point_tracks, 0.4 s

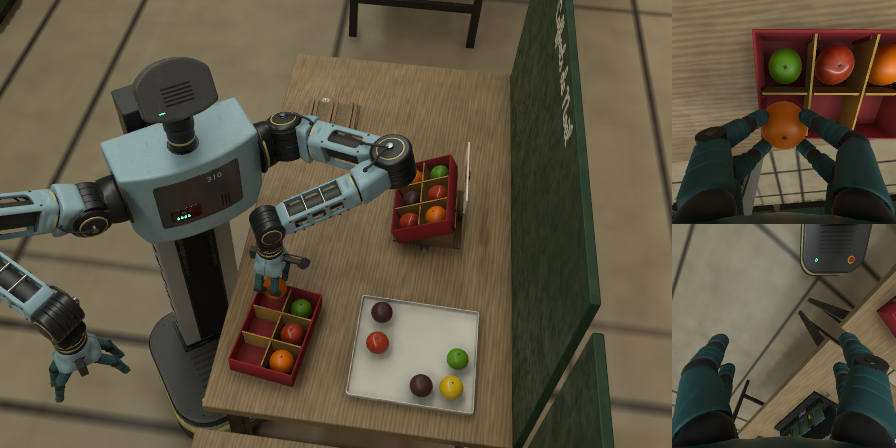R -486 298 1466, -1 61 79, 88 -36 30, 112, tips 19 -66 131, 19 66 131, -19 66 131, -19 -66 131. L -146 139 1754, 0 61 79, -29 76 -59, 29, tips 19 23 130, 19 -23 130, -19 -21 130, -19 22 130. Base. Camera 1581, 1 -62 -79
0: (72.5, 344.4, 1.371)
1: (55.6, 388.2, 1.446)
2: (121.1, 359.9, 1.485)
3: (0.019, -0.066, 0.131)
4: (0.019, 0.066, 0.131)
5: (-0.019, 0.066, 0.131)
6: (-0.019, -0.066, 0.131)
10: (269.6, 252.3, 1.659)
11: (269.5, 290.4, 1.739)
12: (276.6, 273.6, 1.768)
13: (0.019, 0.023, 0.130)
14: (0.019, -0.023, 0.130)
15: (-0.019, -0.021, 0.130)
16: (-0.019, 0.022, 0.130)
base: (0.000, 0.000, 0.000)

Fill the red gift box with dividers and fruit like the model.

0: (72.8, 344.1, 1.371)
1: (55.9, 388.0, 1.446)
2: (121.4, 359.7, 1.485)
10: (266.9, 252.7, 1.663)
11: (267.5, 288.1, 1.747)
12: (272.5, 276.4, 1.768)
13: (0.019, 0.017, 0.129)
14: (0.019, -0.013, 0.127)
15: (-0.019, -0.013, 0.128)
16: (-0.019, 0.013, 0.128)
